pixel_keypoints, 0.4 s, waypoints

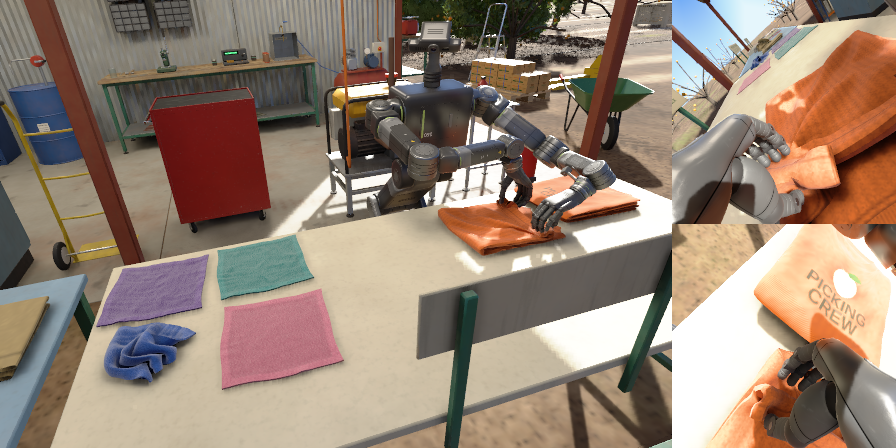R 627 -83 1471, -22 89 40, 94 7 34, 43, tips 15 18 124, 21 76 125, 4 76 125, -13 76 122, -27 78 109. L 666 8 1302, -22 89 40, 94 8 34, 43, tips 15 -18 124, 21 -76 125, 4 -76 125, -12 -75 121, -28 -78 109. Base. Camera 1516, -6 -87 -48

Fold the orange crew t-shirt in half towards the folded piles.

R675420493665467505678463497t500501500i500500500m500500500r500500500l500499500 L712452496713499500699504508t500501500i500501500m500500500r500500500l500500500 B500500500
